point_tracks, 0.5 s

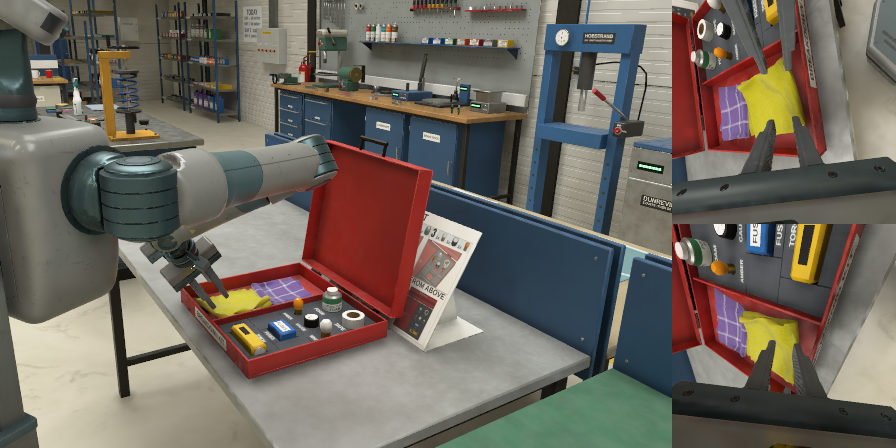R -290 180 1446, 28 64 72, -73 62 -27, 28. L -347 151 1529, 57 78 27, -73 62 -27, 28. Base. Camera 1513, 2 -95 -31
0: (194.1, 268.0, 1.360)
1: (223.9, 290.4, 1.452)
2: (208.3, 303.4, 1.439)
10: (170.9, 245.5, 1.497)
11: (193.2, 287.5, 1.522)
12: (208.0, 275.3, 1.536)
base: (0.000, 0.000, 0.000)

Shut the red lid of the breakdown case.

0: (191.6, 255.2, 1.348)
1: (221.9, 278.6, 1.441)
2: (206.1, 291.6, 1.427)
10: (168.7, 233.4, 1.485)
11: (191.1, 275.9, 1.511)
12: (206.1, 263.8, 1.524)
